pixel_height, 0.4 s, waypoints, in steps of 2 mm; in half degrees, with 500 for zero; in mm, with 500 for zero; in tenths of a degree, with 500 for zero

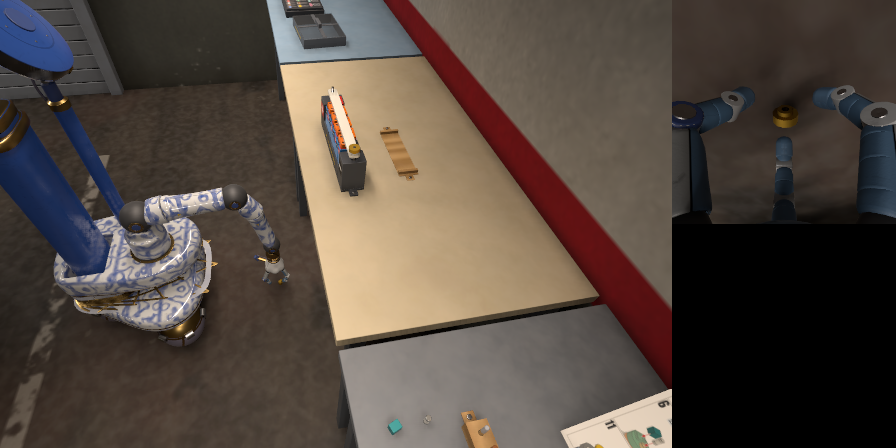R -236 1561 1027, 0 100 -1, 75 0 66, 59, tips 0 -38 147, 32 19 146, -32 19 147. Base. Camera 1607, 2 75 66, 100 -3 0

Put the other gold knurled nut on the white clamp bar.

R275278015500500500501t500500500i501500500m500500500 B500500500
